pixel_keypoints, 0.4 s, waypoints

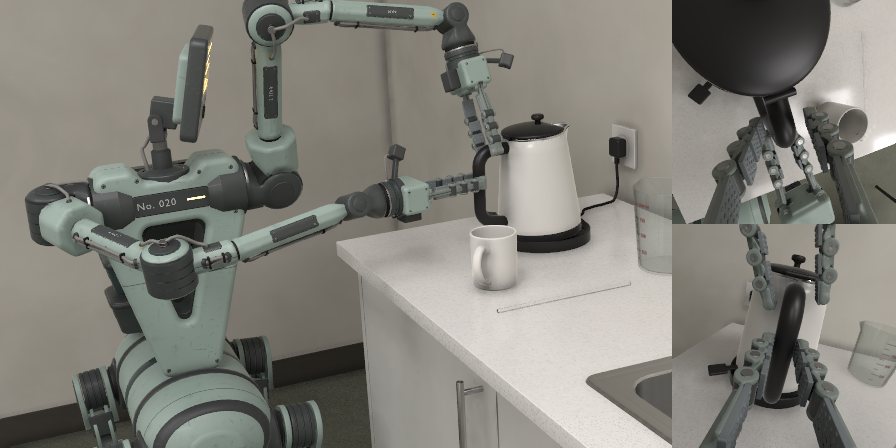R 250 -77 1942, 90 -19 38, 42 23 -88, 22. L 280 -143 1942, 28 96 1, 31 -8 -95, 45. Camera 642, -8 -95 -28

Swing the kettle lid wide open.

R576454500631435495636438505 L630278499657367498640375502
